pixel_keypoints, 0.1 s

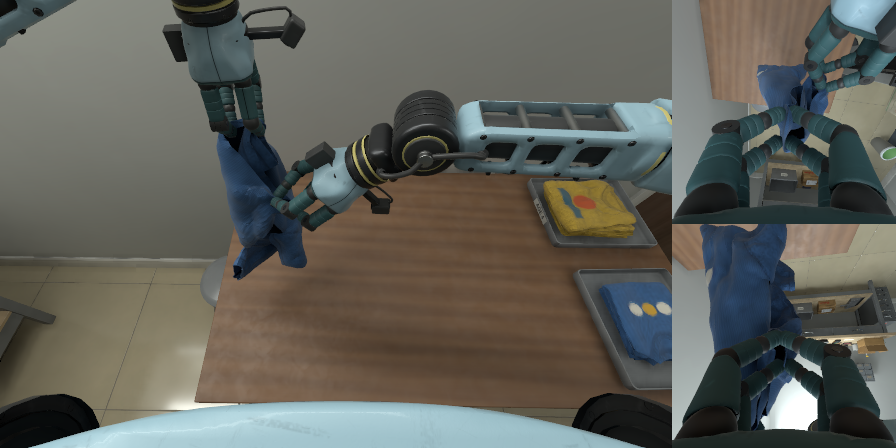R -71 -29 452, -75 30 59, -11 83 -55, 0, tips 19 -8 128, 19 2 126, -19 7 129, -19 -6 128. L -123 -134 406, 0 54 84, 11 84 -53, 0, tips 19 10 128, 19 -5 126, -19 -8 128, -19 8 128. Base. Head 0 57. Camera 793, 0 -54 -84

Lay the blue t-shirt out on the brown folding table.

R515420498454461499452477499t500520489i500475481m500467476r500531478 L378205500409357500409342500t500480490i500527482m500532478r500470479 B500500500 E500500
